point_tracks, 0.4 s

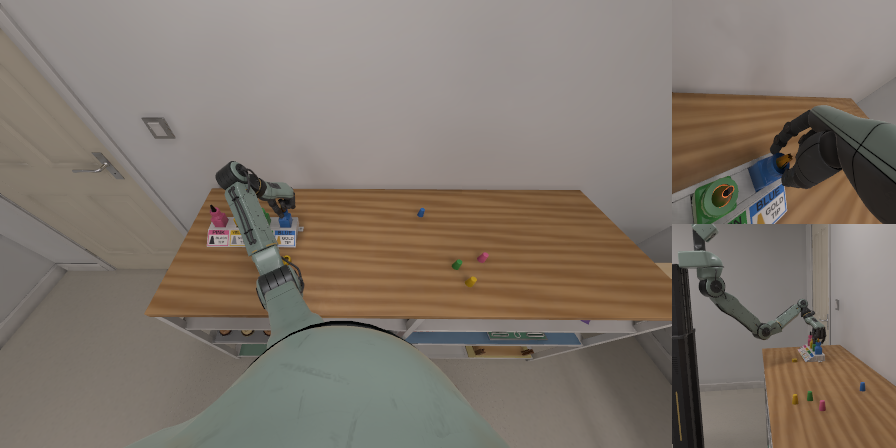R -206 -56 871, 0 64 77, 80 -46 38, 4, tips 1 40 148, 39 71 150, 9 54 84, -14 50 75. Base. Head 5 50. Camera 758, 0 -64 -77
0: (275.8, 185.0, 0.779)
1: (279.3, 210.0, 0.866)
2: (284.8, 207.4, 0.876)
3: (0.001, 0.040, 0.148)
4: (0.039, 0.071, 0.150)
5: (0.009, 0.054, 0.084)
6: (-0.014, 0.050, 0.075)
base: (0.000, 0.000, 0.000)
head: (0.080, 0.879)

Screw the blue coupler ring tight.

0: (275.8, 185.0, 0.778)
1: (279.8, 209.8, 0.867)
2: (284.4, 207.6, 0.875)
3: (0.015, 0.042, 0.147)
4: (0.030, 0.067, 0.147)
5: (0.009, 0.054, 0.083)
6: (-0.014, 0.050, 0.074)
head: (0.082, 0.880)
